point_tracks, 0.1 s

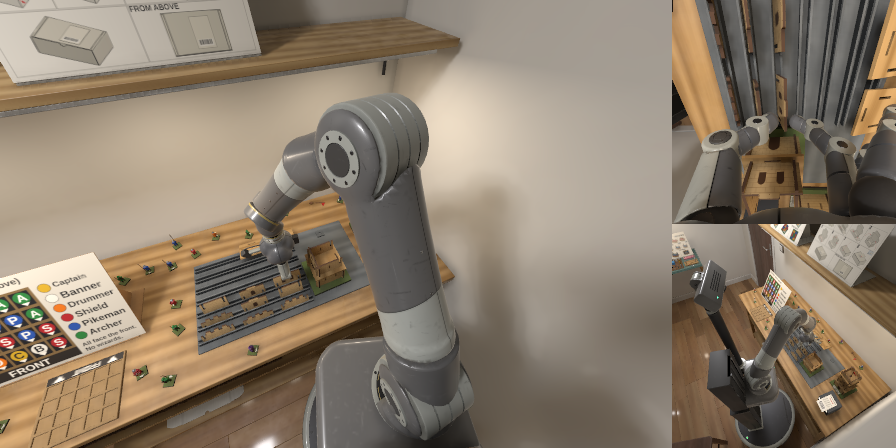R -174 146 814, 1 64 77, -33 -72 61, 14, tips 0 -20 176, 30 125 157, 0 18 178, -30 122 159. Base. Camera 1645, 0 -64 -77
0: (277.1, 246.1, 0.721)
1: (284.8, 270.4, 0.803)
2: (282.8, 262.0, 0.824)
3: (0.000, -0.020, 0.176)
4: (0.030, 0.125, 0.157)
5: (0.000, 0.018, 0.178)
6: (-0.030, 0.122, 0.159)
base: (0.000, 0.000, 0.000)

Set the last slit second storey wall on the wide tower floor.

0: (277.0, 248.6, 0.731)
1: (284.7, 272.3, 0.813)
2: (282.1, 264.0, 0.833)
6: (-0.030, 0.125, 0.156)
